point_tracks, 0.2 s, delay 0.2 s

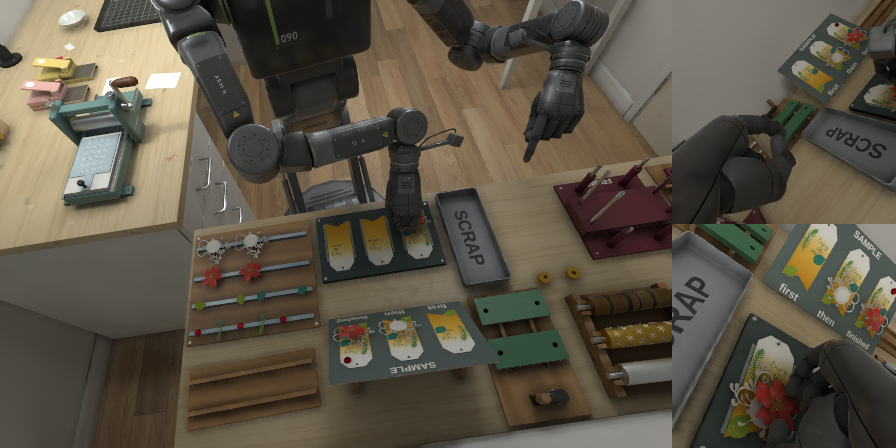R 169 -11 827, 9 50 86, -4 87 -50, 14, tips 18 26 107, 17 66 108, 6 44 68, -10 41 60, -22 41 55. L 410 -170 734, 0 71 70, 32 -67 67, 0, tips 33 -78 94, 29 -110 122, 6 -40 64, -10 -38 59, -22 -38 55. Base. Camera 747, -9 -50 -86
0: (412.1, 188.4, 0.723)
1: (406.8, 212.2, 0.835)
2: (407.8, 224.5, 0.818)
3: (0.018, 0.026, 0.107)
4: (0.017, 0.066, 0.108)
5: (0.006, 0.044, 0.068)
6: (-0.010, 0.041, 0.060)
7: (-0.022, 0.041, 0.055)
10: (557.7, 84.5, 0.649)
11: (531.9, 139.0, 0.740)
12: (532.5, 144.0, 0.727)
13: (0.033, -0.078, 0.094)
14: (0.029, -0.110, 0.122)
15: (0.006, -0.040, 0.064)
16: (-0.010, -0.038, 0.059)
17: (-0.022, -0.038, 0.055)
base: (0.000, 0.000, 0.000)

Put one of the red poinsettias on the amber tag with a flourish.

0: (414.4, 189.8, 0.734)
1: (406.1, 215.1, 0.844)
2: (407.3, 226.0, 0.828)
3: (0.017, 0.028, 0.105)
4: (0.018, 0.062, 0.106)
6: (-0.010, 0.041, 0.059)
7: (-0.021, 0.040, 0.054)
10: (557.9, 84.6, 0.649)
11: (532.1, 139.0, 0.741)
12: (532.7, 144.0, 0.727)
14: (0.029, -0.109, 0.121)
